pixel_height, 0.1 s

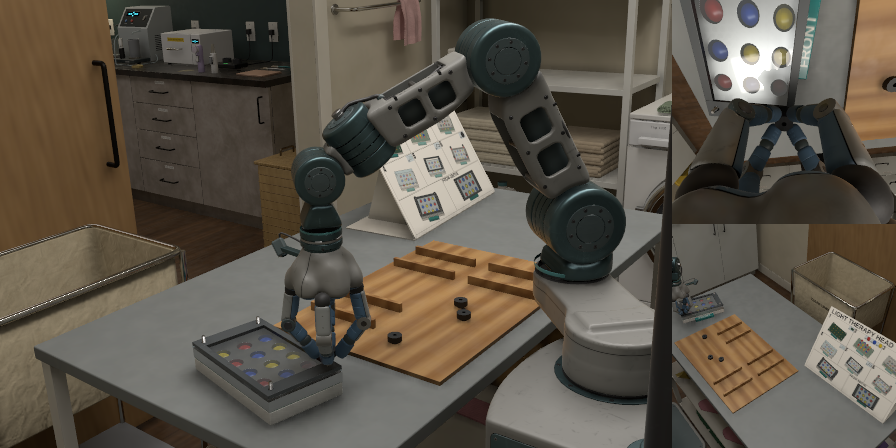R -40 552 1075, 0 100 0, 100 0 -4, 18, tips 0 -18 157, 18 0 157, 0 19 157, -18 0 157. Base. Camera 634, -2 32 95, 100 5 0

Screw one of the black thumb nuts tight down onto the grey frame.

R327348078500501500485t500511494i484500491m500482491r518500491 B500500500
